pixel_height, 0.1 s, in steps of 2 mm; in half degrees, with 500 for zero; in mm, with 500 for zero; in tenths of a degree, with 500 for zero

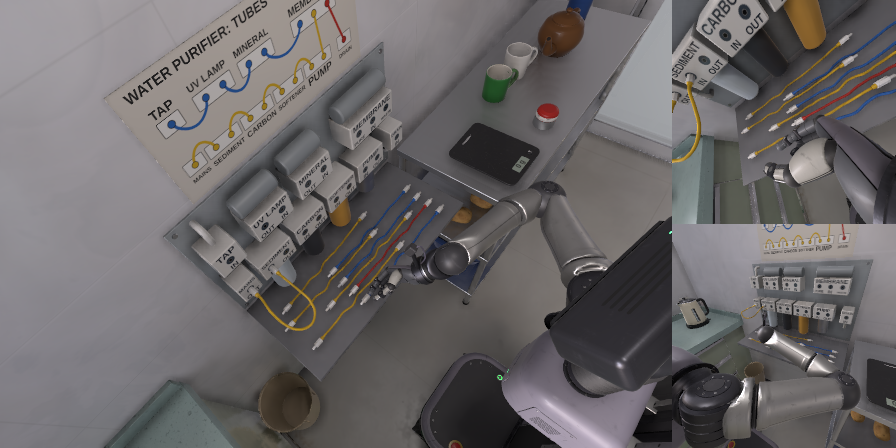R -33 852 315, -77 23 -60, -33 67 67, 12, tips 13 22 104, 13 57 105, 6 37 62, -8 34 56. Base. Camera 1786, -13 85 51, 99 15 0

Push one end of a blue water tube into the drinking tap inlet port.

R377291461521486501500t500499501i500500500m500500499r500500501 B500500500
